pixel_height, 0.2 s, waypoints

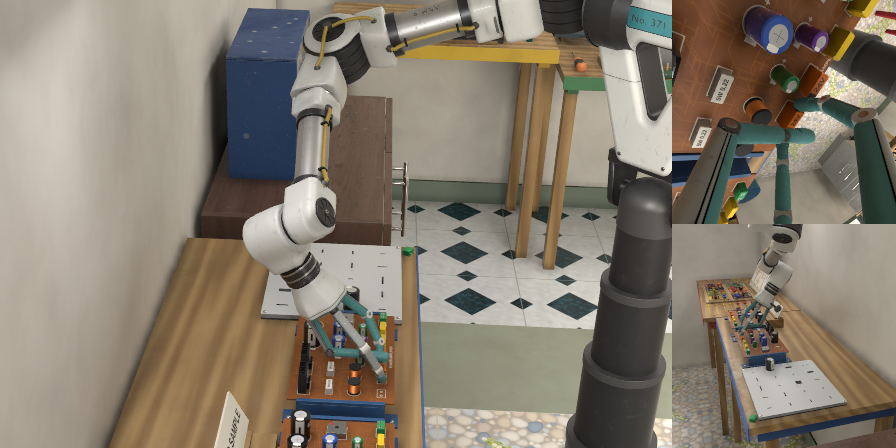R 85 992 1422, 56 83 -4, 83 -56 -5, 35, tips 0 30 179, 18 9 202, -19 9 202. Base. Camera 1033, 1 45 89, 100 -2 0

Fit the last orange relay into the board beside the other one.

R376369043500500500484t500500500i484493496m515493496
